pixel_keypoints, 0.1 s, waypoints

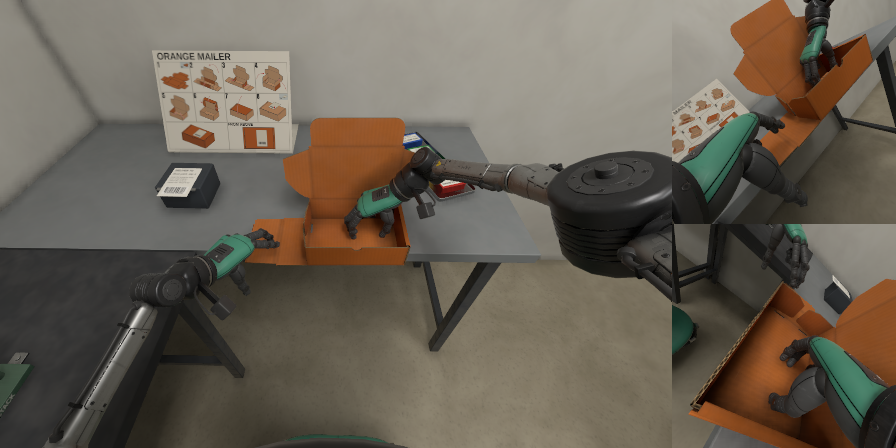R 83 22 724, 0 67 75, -100 -3 3, 53, tips 15 17 124, 24 86 125, 6 83 125, -10 41 62, -22 40 56. L -166 91 639, 23 40 89, -42 86 -28, 96, tips 15 12 123, 24 -106 124, 6 -106 126, -10 -40 66, -21 -39 60. Base. Head 2 46. Camera 1415, 0 -68 -74

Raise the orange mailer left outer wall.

R537466512550518510517517511t500492500i500500500m500502501r500500501l501500501 L395546485406600503436531491t500500500i500501500m500500500r500500501l500500501 B501500500 E500500
